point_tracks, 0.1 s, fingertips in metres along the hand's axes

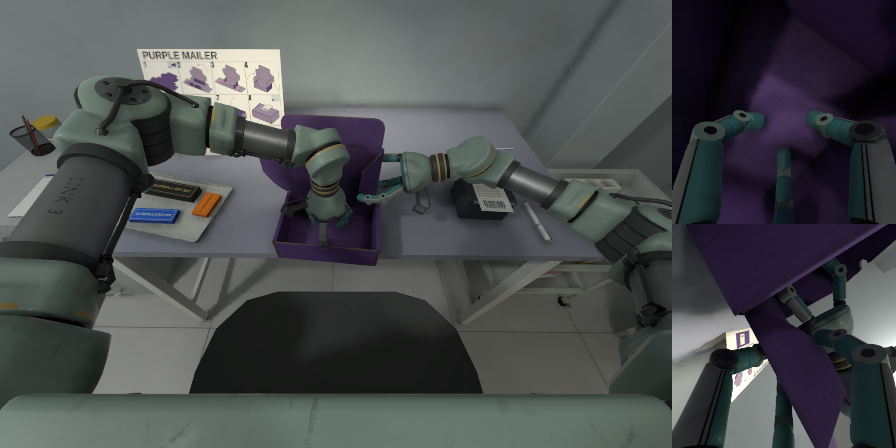R 66 -100 591, -94 13 33, -34 -11 -93, 41, tips 0 -19 147, 41 23 147, -17 10 147. L -24 12 647, -1 59 81, -80 -49 35, 52, tips 0 37 146, 28 -16 144, -28 -16 145. Base. Head 0 53. Camera 1291, 0 -60 -80
0: (415.7, 170.9, 0.551)
1: (365.9, 184.3, 0.619)
2: (359.8, 177.3, 0.562)
3 thumb: (0.000, -0.019, 0.147)
4 index: (0.041, 0.023, 0.147)
5 middle: (-0.017, 0.010, 0.147)
10: (324.7, 196.2, 0.551)
11: (315.3, 220.8, 0.660)
12: (336.9, 234.4, 0.635)
13 thumb: (0.000, 0.037, 0.146)
14 index: (0.028, -0.016, 0.144)
15 middle: (-0.028, -0.016, 0.145)
base: (0.000, 0.000, 0.000)
head: (0.000, 0.925)

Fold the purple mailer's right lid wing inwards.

0: (414.7, 170.2, 0.553)
1: (365.1, 183.5, 0.620)
2: (359.1, 176.7, 0.565)
3 thumb: (0.000, -0.022, 0.146)
4 index: (0.039, 0.023, 0.147)
5 middle: (-0.012, 0.007, 0.147)
10: (324.7, 199.5, 0.559)
11: (314.4, 223.0, 0.669)
12: (338.1, 238.0, 0.640)
13 thumb: (0.000, 0.037, 0.147)
14 index: (0.033, -0.019, 0.146)
15 middle: (-0.032, -0.019, 0.146)
